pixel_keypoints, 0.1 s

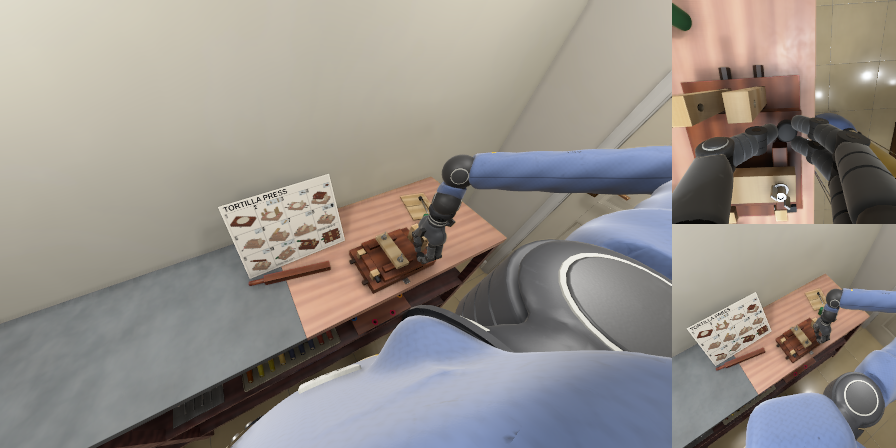R 327 109 858, 1 66 75, 31 71 -63, 16, tips 0 -19 176, 15 19 178, -15 20 178. Base. Head -30 49. Camera 1701, -1 -66 -75

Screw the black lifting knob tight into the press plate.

R593512499579534502588548496t500497500i500503500m500503500 B500500500
